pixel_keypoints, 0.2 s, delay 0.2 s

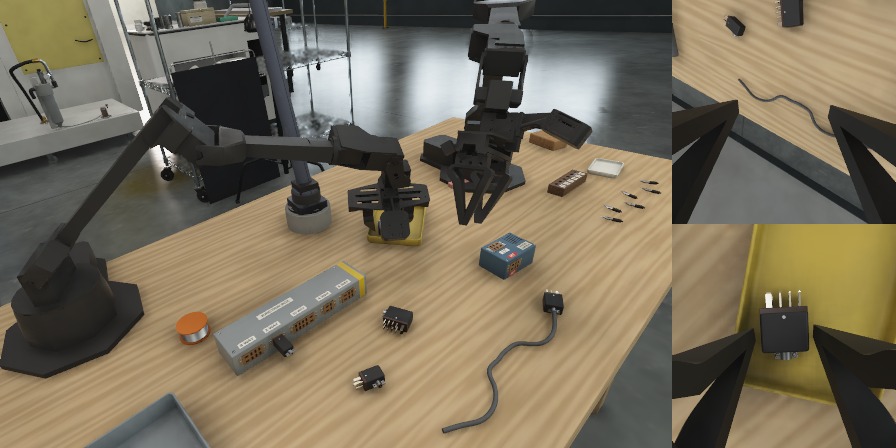R 103 6 833, 6 60 80, 100 -7 -2, 43. L 188 -11 546, -13 98 13, 57 -3 82, 66. Camera 464, -7 -85 -52

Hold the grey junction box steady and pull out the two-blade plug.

R551431485532494486563491487 L653352500
